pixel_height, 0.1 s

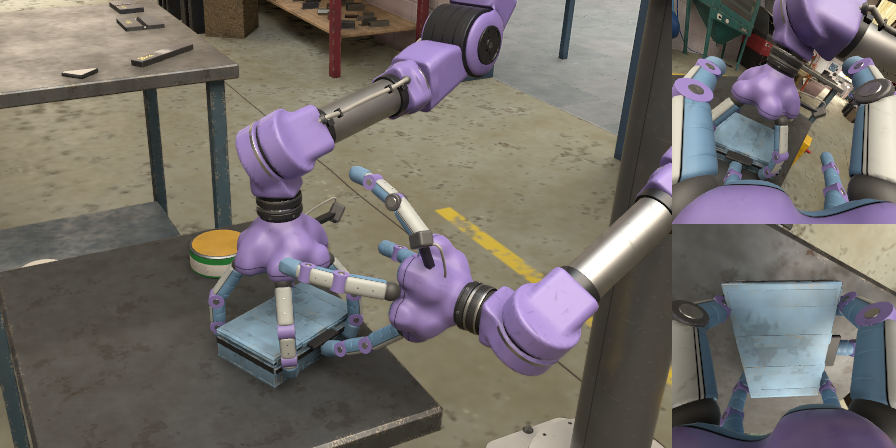R -61 658 962, 4 100 -3, 5 -4 -100, 153, tips 0 -90 179, 84 0 179, 3 83 179, -86 -2 179. L 16 531 947, -79 0 61, 18 -96 23, 195, tips 0 110 179, 110 0 179, -2 -127 171, -110 0 179. Camera 683, 0 45 89, 100 -1 0

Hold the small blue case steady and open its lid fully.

R289335016502500503485t501527500i456494495m494458495r543507495 L340248163500502503482t500500500m506541514
